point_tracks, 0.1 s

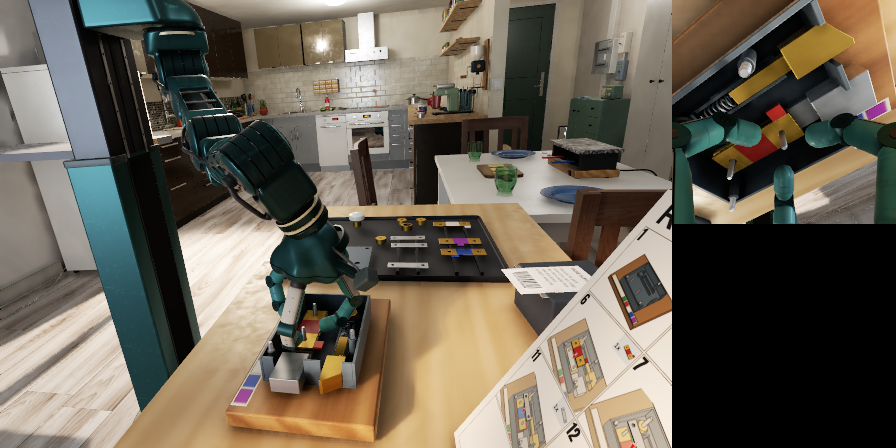R -45 146 518, -12 94 33, -95 -1 -30, 42, tips 0 -30 137, 25 14 136, -25 14 137. Base. Camera 1154, -7 -94 -33
0: (309.8, 249.6, 0.479)
1: (323.6, 329.2, 0.527)
2: (278.6, 332.4, 0.509)
3: (0.000, -0.030, 0.137)
4: (0.025, 0.014, 0.136)
5: (-0.025, 0.014, 0.137)
base: (0.000, 0.000, 0.000)

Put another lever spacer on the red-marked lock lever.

0: (308.3, 234.9, 0.472)
1: (322.5, 317.0, 0.520)
2: (276.8, 319.8, 0.502)
3: (0.000, -0.029, 0.137)
4: (0.024, 0.014, 0.136)
